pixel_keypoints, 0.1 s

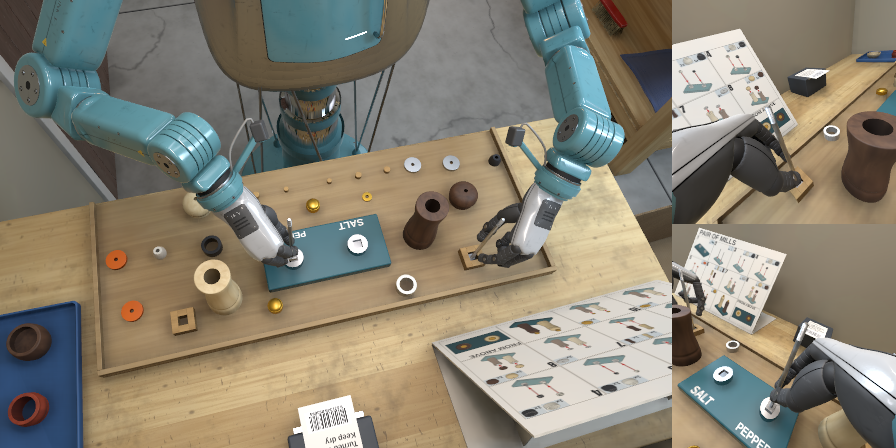R -71 32 767, 36 23 90, 36 86 -37, 0, tips 15 39 124, 16 55 126, 6 44 67. L 240 37 807, -46 33 83, 7 -91 41, 9, tips 15 -29 125, 15 -64 126, 6 -43 74. Base. Camera 819, 4 -41 -91

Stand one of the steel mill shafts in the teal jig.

R413502497450518499455539497t500505499i501495498m500500500 L706495500646522499647543501t500499500i500500500m500500500 B500500500
